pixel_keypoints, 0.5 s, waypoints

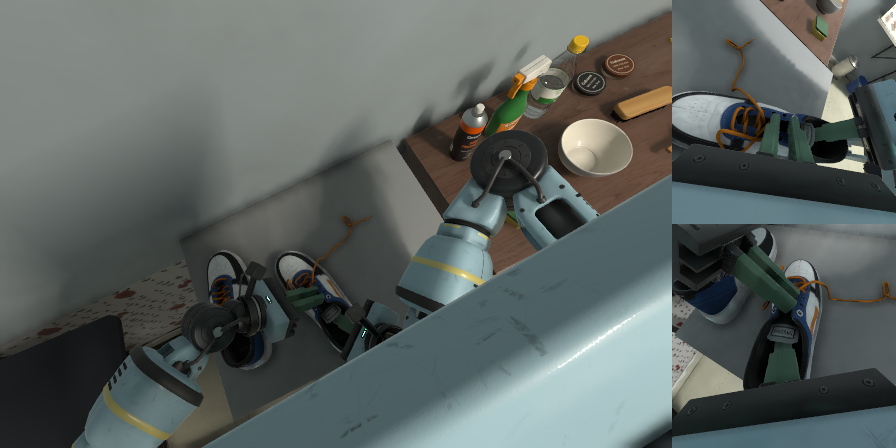R 8 192 637, -54 -4 84, 46 -85 25, 0. L -43 144 640, 77 -9 63, 57 53 -63, 13. Base. Camera 744, -11 -33 -94

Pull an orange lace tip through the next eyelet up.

R542672500500650499506632501 L421626503 B500500500
